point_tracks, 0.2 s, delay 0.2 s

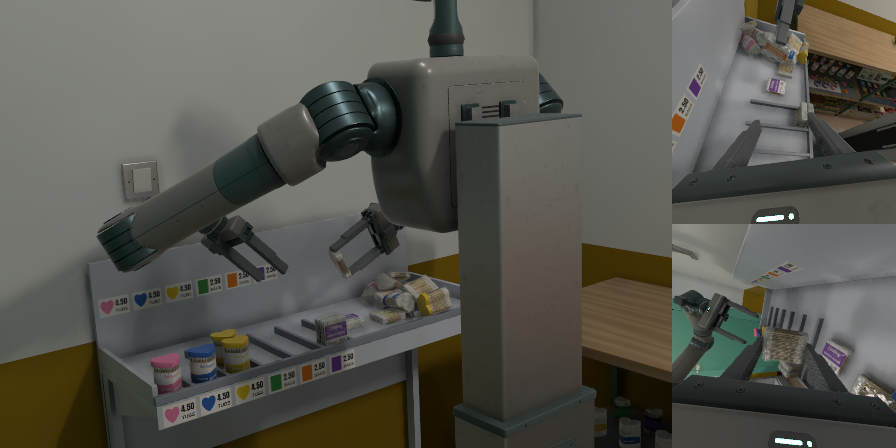R 14 94 1990, -73 57 -39, 37 80 47, 74. L -156 112 1840, 67 62 40, 65 -24 -72, 86. Base. Camera 630, -5 -98 -19
0: (373.9, 232.8, 2.037)
1: (333.7, 245.1, 1.967)
2: (347.3, 273.9, 2.012)
10: (231.9, 239.5, 1.792)
11: (282.4, 266.2, 1.802)
12: (255.9, 274.9, 1.879)
base: (0.000, 0.000, 0.000)

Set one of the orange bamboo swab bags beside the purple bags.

0: (367.3, 239.3, 2.031)
1: (326.8, 242.3, 1.956)
2: (336.2, 274.8, 1.986)
10: (248.7, 234.4, 1.861)
11: (299.6, 255.4, 1.864)
12: (284.3, 247.8, 1.961)
